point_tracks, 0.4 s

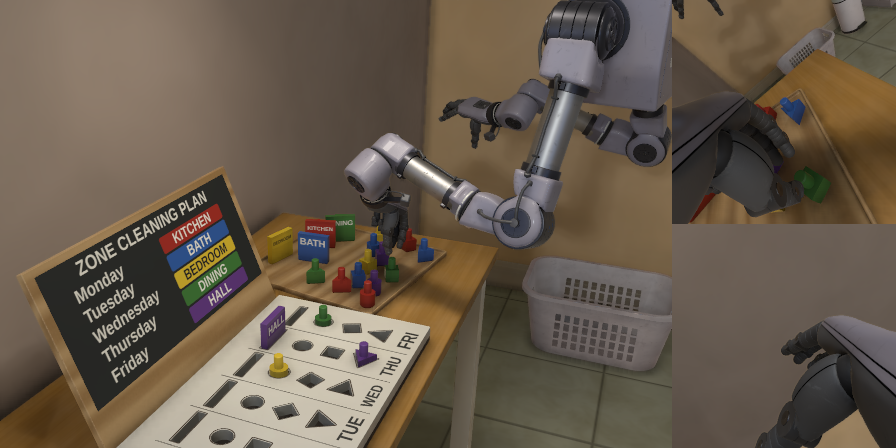R 343 -261 2038, -19 43 88, -69 -70 19, 96, tips 15 -12 123, 26 105 124, 5 106 125, -16 106 122, -40 102 103. L 125 47 1607, 0 93 38, -47 33 -82, 25, tips 15 -27 124, 22 -67 125, 5 -67 125, -11 -40 66, -27 -38 59. Base. Camera 745, 0 -92 -38
0: (474.0, 104.5, 1.932)
1: (473.6, 143.4, 2.027)
2: (443.6, 115.2, 2.049)
3: (0.015, -0.012, 0.123)
4: (0.026, 0.105, 0.124)
5: (0.005, 0.106, 0.125)
6: (-0.016, 0.106, 0.122)
7: (-0.040, 0.102, 0.103)
10: (393.4, 193.0, 1.562)
11: (387.7, 248.3, 1.589)
12: (396.1, 241.0, 1.626)
13: (0.015, -0.027, 0.124)
14: (0.022, -0.067, 0.125)
15: (0.005, -0.067, 0.125)
16: (-0.011, -0.040, 0.066)
17: (-0.027, -0.038, 0.059)
base: (0.000, 0.000, 0.000)

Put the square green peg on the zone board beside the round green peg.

0: (473.9, 104.5, 1.932)
1: (473.6, 143.5, 2.027)
2: (443.6, 115.2, 2.049)
10: (394.0, 198.3, 1.566)
11: (387.7, 253.3, 1.593)
12: (396.1, 246.0, 1.630)
13: (0.015, -0.026, 0.124)
14: (0.023, -0.067, 0.125)
15: (0.005, -0.068, 0.126)
